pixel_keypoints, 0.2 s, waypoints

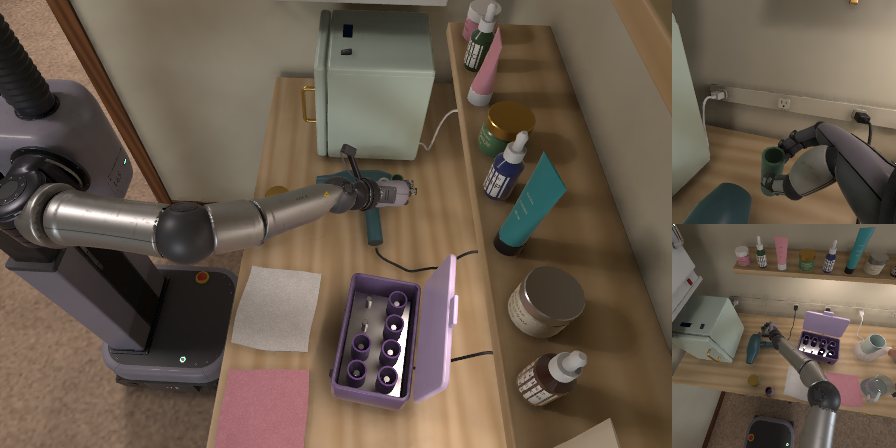R 136 -85 977, 21 -18 96, 97 13 -19, 22, tips 13 18 105, 20 54 106, 6 52 105, -8 36 47. Camera 1693, 1 -55 -84

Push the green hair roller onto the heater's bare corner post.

R534478460520464462533462471t501515496i499491498m500494498r500500500
